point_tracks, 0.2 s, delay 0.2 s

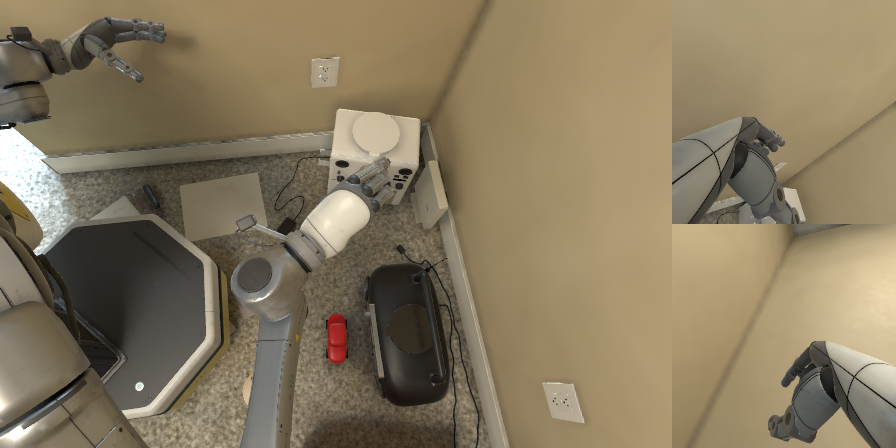R 54 -74 653, 49 -48 73, 57 -46 -68, 27, tips 14 20 134, 16 81 136, 7 47 81, -11 43 72. L -375 -343 835, 95 25 17, -16 89 -42, 104, tips 9 10 133, 25 -112 135, 7 -113 135, -11 -113 131. Camera 1394, 6 -34 -94
0: (331.7, 210.3, 0.566)
1: (360.3, 183.2, 0.669)
2: (379.4, 166.7, 0.637)
3: (0.014, 0.020, 0.134)
4: (0.016, 0.081, 0.136)
5: (0.007, 0.047, 0.081)
6: (-0.011, 0.043, 0.072)
10: (82.4, 30.2, 0.815)
11: (134.9, 73.3, 0.809)
12: (156.7, 28.5, 0.862)
13: (0.009, 0.010, 0.133)
14: (0.025, -0.112, 0.135)
15: (0.007, -0.113, 0.135)
16: (-0.011, -0.113, 0.131)

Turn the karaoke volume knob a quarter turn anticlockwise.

0: (316.7, 188.1, 0.590)
1: (357.0, 181.5, 0.693)
2: (362.2, 156.6, 0.673)
3: (0.014, 0.023, 0.135)
4: (0.017, 0.077, 0.136)
5: (0.007, 0.047, 0.080)
6: (-0.011, 0.044, 0.072)
10: (82.4, 30.2, 0.815)
11: (134.9, 73.4, 0.809)
12: (156.8, 28.6, 0.862)
